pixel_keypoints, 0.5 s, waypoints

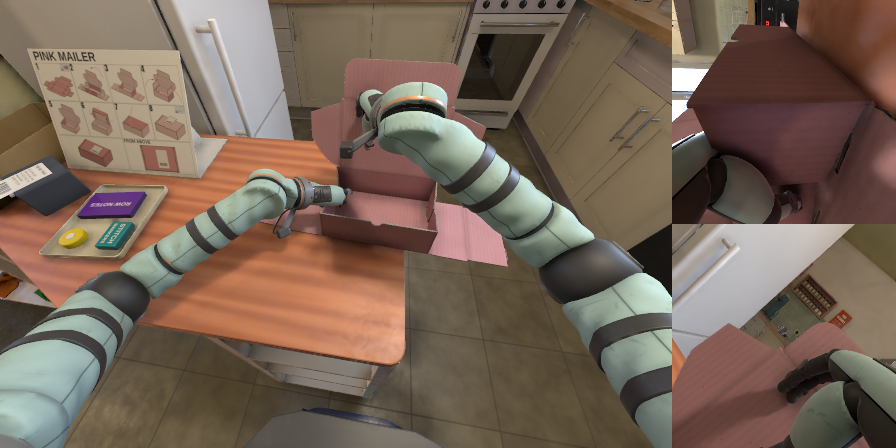R 56 -187 493, -4 16 99, -16 -97 15, 56, tips 13 4 105, 18 74 106, 4 73 105. L 9 -60 608, 24 -6 97, -97 8 25, 0, tips 10 -34 103, 18 -42 106, 2 -43 104. Base. Head 9 38. Camera 1263, -3 -62 -78

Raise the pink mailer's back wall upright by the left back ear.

R543292552532378544525322538t500500500i500500499m499504501 L489462517499465514507464514t507470482i497524487m502510495 B500500500
